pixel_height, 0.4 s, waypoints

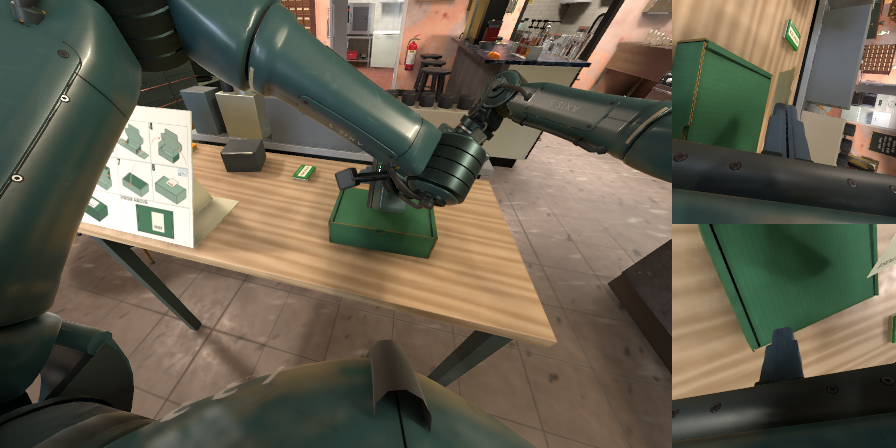R 211 291 450, -45 89 0, -87 -43 25, 0. L 58 229 383, -27 52 81, 13 -82 56, 0. Base. Head 11 43. Camera 409, 0 68 73, 100 0 0

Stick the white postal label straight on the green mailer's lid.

R425183118500500500501 L407176171498511492500 B500500500
